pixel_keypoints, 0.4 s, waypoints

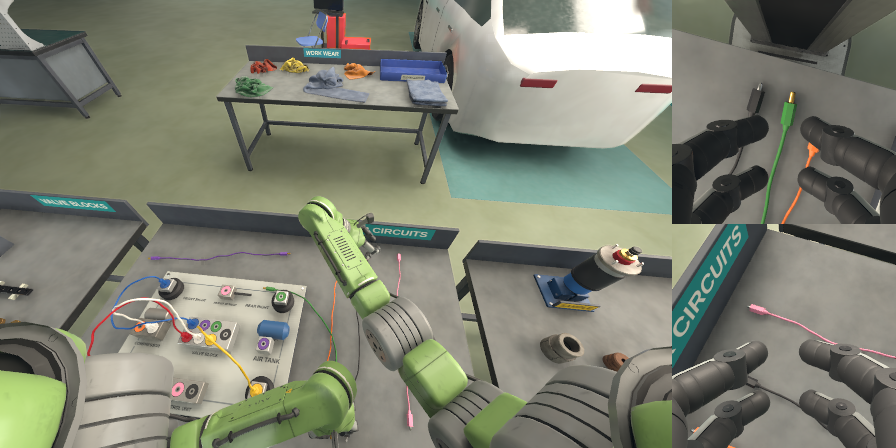R 108 70 778, 61 36 71, 27 75 -61, 19, tips 19 -17 147, 18 18 147, -18 18 146, -18 -18 147. L -6 473 581, 2 74 67, -99 10 -8, 19, tips 18 18 147, 18 -18 147, -18 -18 146, -18 18 146. Base. Camera 888, 0 -63 -78

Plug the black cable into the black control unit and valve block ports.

R514541586530533583536542597t500500500i500500500m500501500r500500500 L495778500486797500506792501t500500500i500499500m500500500r500500500 B500500500
